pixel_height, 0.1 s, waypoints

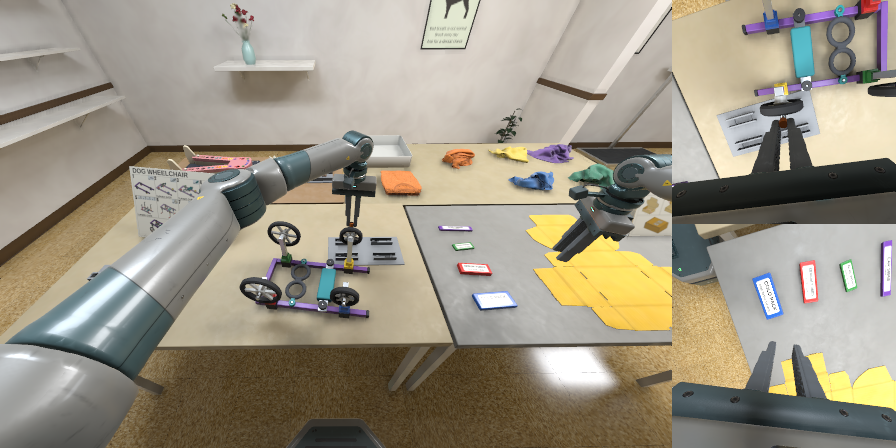R 647 500 414, 0 100 0, 37 0 93, 27. L 53 516 563, -1 100 -7, -99 0 12, 12. Base. Head 0 43. Camera 709, 0 68 73, 100 0 0

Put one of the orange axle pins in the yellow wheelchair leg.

R561251209500500500500 L351223185500500500488 B500499500 E502500
